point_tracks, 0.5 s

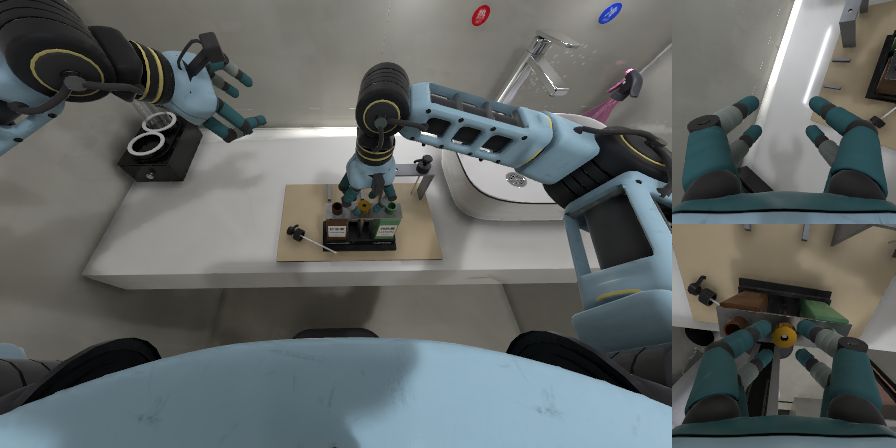R 62 -47 480, 0 50 86, 99 -14 8, 26, tips 18 -21 131, 19 21 131, -19 21 131, -19 -21 131. L -160 -209 395, 43 -22 87, 32 94 8, 51, tips 19 34 131, 19 -34 131, -19 -34 131, -19 34 131. Camera 564, 0 -50 -86
0: (371.4, 159.0, 0.376)
1: (353.3, 202.4, 0.478)
2: (374.2, 199.5, 0.482)
3: (0.018, -0.021, 0.131)
4: (0.019, 0.021, 0.131)
5: (-0.019, 0.021, 0.131)
6: (-0.019, -0.021, 0.131)
10: (171.2, 82.3, 0.290)
11: (251.2, 124.4, 0.398)
12: (237.1, 84.7, 0.392)
13: (0.019, 0.034, 0.131)
14: (0.019, -0.034, 0.131)
15: (-0.019, -0.034, 0.131)
16: (-0.019, 0.034, 0.131)

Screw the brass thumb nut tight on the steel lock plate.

0: (372.3, 158.8, 0.376)
1: (362.8, 209.8, 0.468)
2: (365.4, 192.6, 0.491)
4: (0.019, 0.022, 0.131)
10: (171.1, 82.3, 0.290)
11: (251.2, 124.6, 0.398)
12: (237.0, 84.6, 0.392)
14: (0.019, -0.033, 0.131)
15: (-0.019, -0.033, 0.131)
16: (-0.019, 0.033, 0.131)
